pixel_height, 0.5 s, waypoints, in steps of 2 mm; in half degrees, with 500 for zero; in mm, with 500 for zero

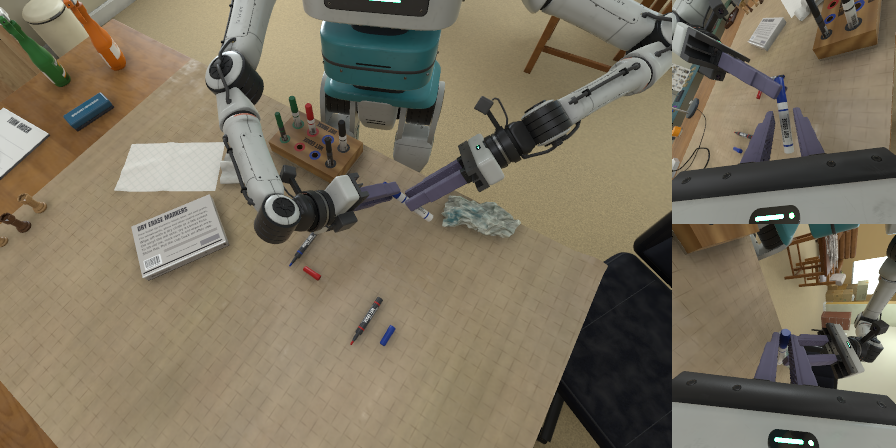R 66 613 361, 73 50 46, 53 -85 8, 16. L 115 628 353, -80 56 -21, 14 52 84, 32. Camera 1598, -6 90 43, 100 7 0

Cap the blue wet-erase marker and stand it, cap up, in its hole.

R367154525525514521484 L459234509543453480500
